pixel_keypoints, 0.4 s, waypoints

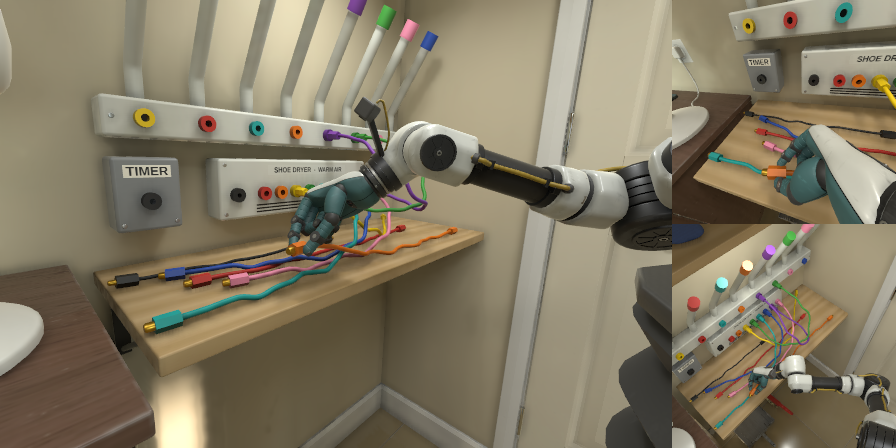R -51 29 475, -46 83 -33, -71 -11 70, 5, tips 11 32 124, 18 58 125, 7 45 62, -10 44 55, -22 42 50. Base. Camera 979, 3 -98 -20

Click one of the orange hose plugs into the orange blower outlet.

R509402525470492568466490567t507526490i503477489m500499501r500499500l500499501 B500500500
